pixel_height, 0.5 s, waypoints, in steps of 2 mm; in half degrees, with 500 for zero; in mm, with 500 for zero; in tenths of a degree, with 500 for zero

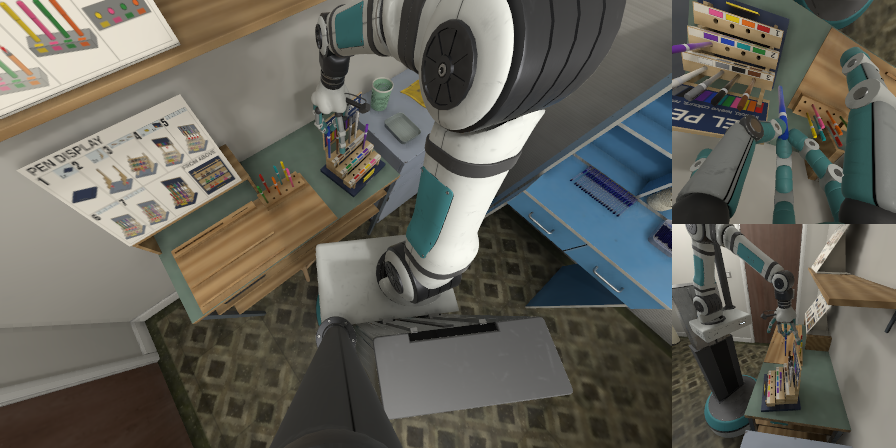R -22 542 534, -9 100 0, -98 -9 -15, 6, tips 0 -10 146, 89 -29 145, 6 10 147, -7 9 146, -93 -30 144. Base. Camera 1706, 0 93 36, 100 0 0

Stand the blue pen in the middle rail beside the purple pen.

R359118564500578499494t500507496i500500500m496495497r504495496l501500501 B500500500
